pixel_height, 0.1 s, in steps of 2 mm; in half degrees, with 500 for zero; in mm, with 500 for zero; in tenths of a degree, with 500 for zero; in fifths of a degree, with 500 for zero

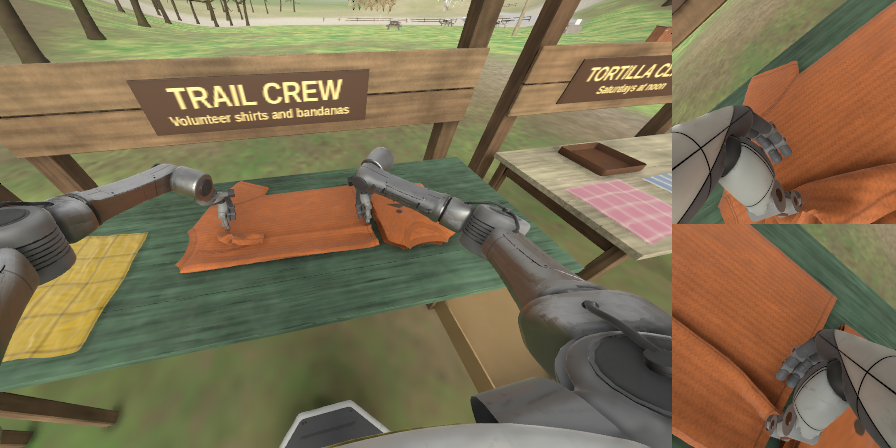R 107 583 613, 9 91 -40, -18 41 89, 44, tips 14 20 134, 25 81 136, 6 81 135, -11 82 131. L -387 582 588, 3 99 -16, 20 -16 -97, 44, tips 14 -20 134, 25 -81 135, 7 -81 135, -11 -82 131. Base. Head -12 45. Camera 1445, 0 71 70, 100 0 0

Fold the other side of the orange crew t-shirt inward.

R363212436507500502499t500500500i499501500m500500500r500500500 L228217437505500501499t500501500m500500500r500500500 B500500500 E500500
